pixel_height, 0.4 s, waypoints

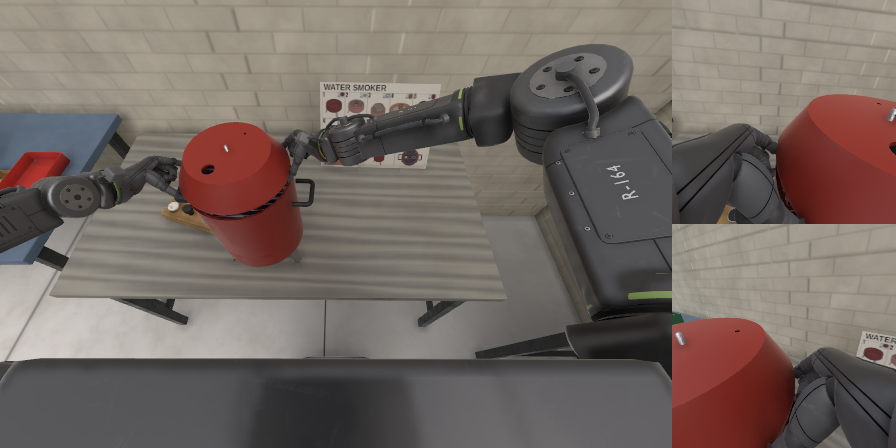R -119 459 442, -67 73 -15, -23 -2 97, 59, tips 6 -10 102, 9 88 103, 5 37 61, -8 34 54, -18 33 49. L -331 463 389, 68 70 20, 26 2 -96, 54, tips 12 7 103, 13 -83 105, 5 -37 63, -8 -33 56, -18 -33 50. Base. Head 0 59. Camera 816, 0 86 51, 100 0 0

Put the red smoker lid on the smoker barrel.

R281161358500499500497t506502501i504498501m500500499r500500500l500500500 L187178353500501500485t505499500i505506501m500501500r500500500l500500500 B500500500 E499500
